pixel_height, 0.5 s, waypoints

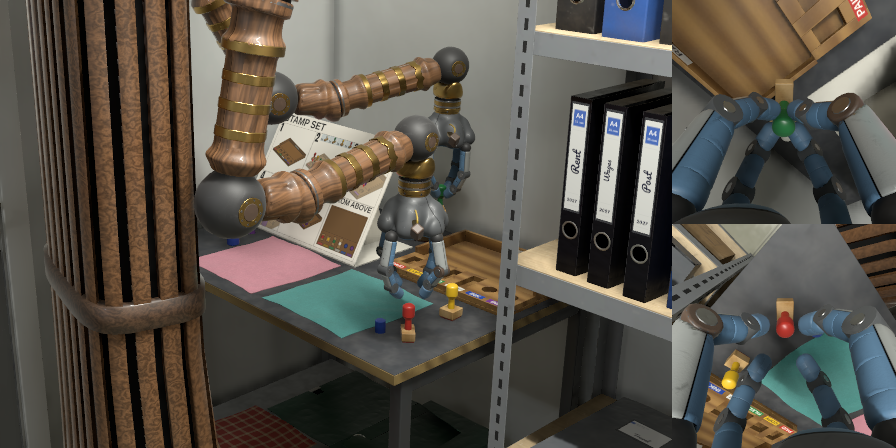R 147 728 1729, 0 100 0, -70 0 72, 48, tips 0 -34 178, 34 0 178, 0 34 178, -34 0 178. L 246 680 2176, -3 100 0, -66 -2 -75, 17, tips 0 18 178, 19 0 179, 0 -19 179, -18 0 178. Base. Camera 841, 0 33 94, 100 -1 0

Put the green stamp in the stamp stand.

R410284113500500500501t500500500i500500500m500500500r500500500 L449216134499571498485t500485490i477500485m500523486r522500486 B500500500
